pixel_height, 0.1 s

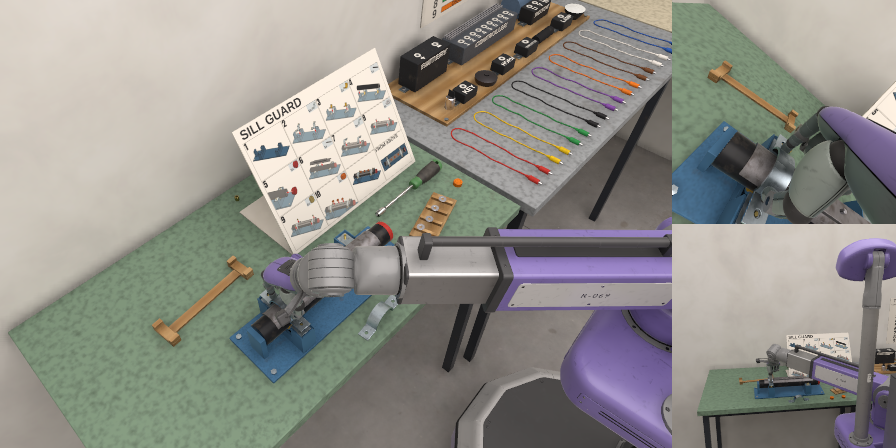R -113 834 536, -2 100 1, -70 -2 71, 23, tips 15 18 122, 16 79 123, 7 32 70, -8 29 65, -17 31 56. Base. Camera 929, -2 75 66, 100 2 0

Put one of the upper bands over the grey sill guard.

R283304092500500500485t501516497i501485499m500500500r500500498l500500501
